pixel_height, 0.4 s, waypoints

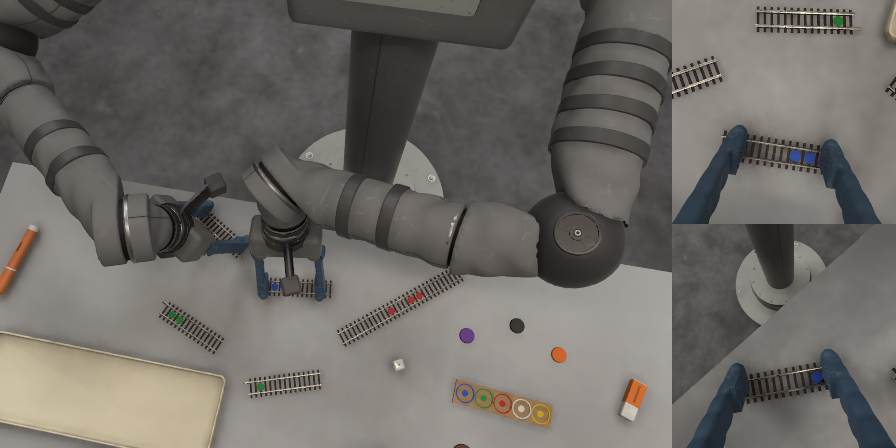R -185 816 235, 26 93 28, 74 0 -68, 75. L -65 817 131, -1 93 -37, -100 0 4, 76. Camera 838, 1 96 28, 100 -1 0

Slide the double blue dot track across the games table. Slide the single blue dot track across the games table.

R208203016501539499501 L300254017501484500501
